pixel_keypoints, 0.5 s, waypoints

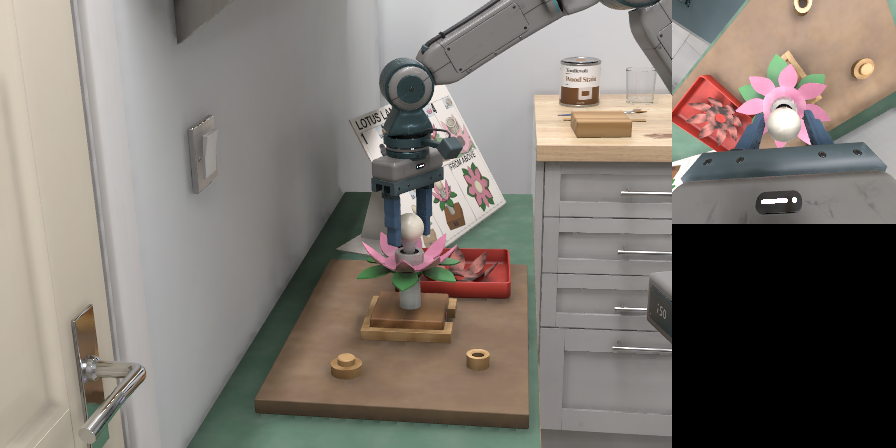R 110 12 1441, 4 95 31, -71 25 -66, 56. Camera 634, -4 -95 -31

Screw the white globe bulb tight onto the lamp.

R570394500562499506582521493
